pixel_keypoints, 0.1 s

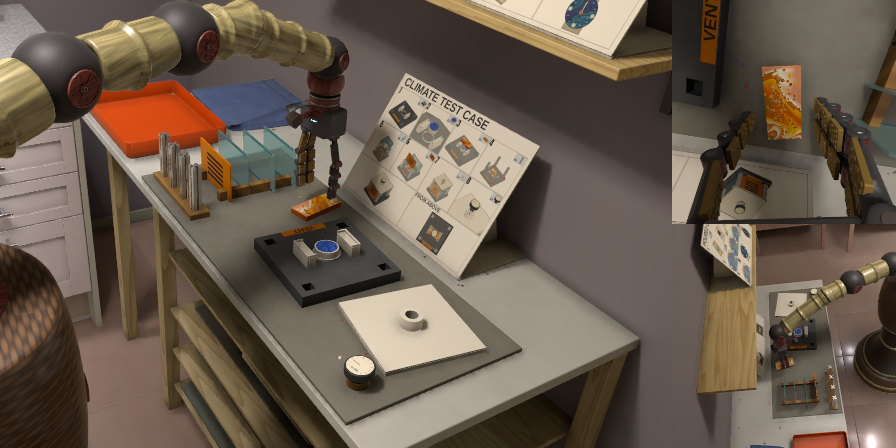R -37 -87 1618, -8 86 51, -71 -41 58, 69. Camera 836, 7 -85 -52

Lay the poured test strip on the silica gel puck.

R485365501496454501467430501
